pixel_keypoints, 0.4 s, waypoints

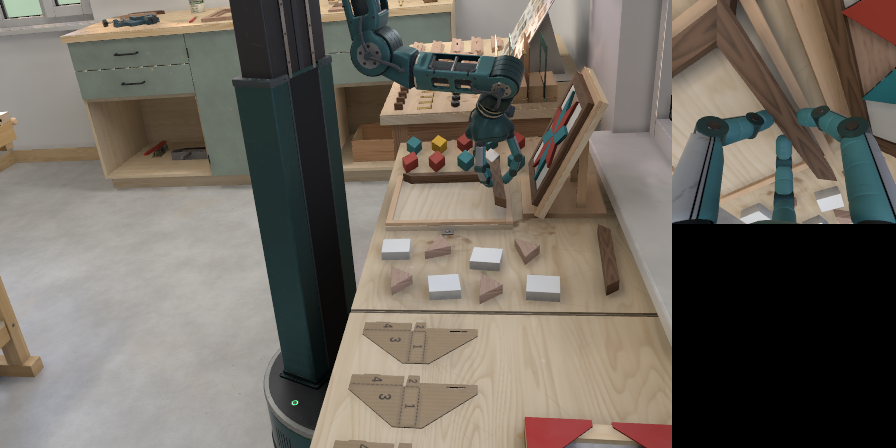R 340 -99 1440, 17 89 41, 34 34 -88, 26, tips 0 -21 151, 21 12 152, -16 9 151. Base. Camera 635, -11 -90 -43

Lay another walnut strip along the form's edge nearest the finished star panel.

R652352502652428498659433507t500503499i490494496m506497497 B500500500
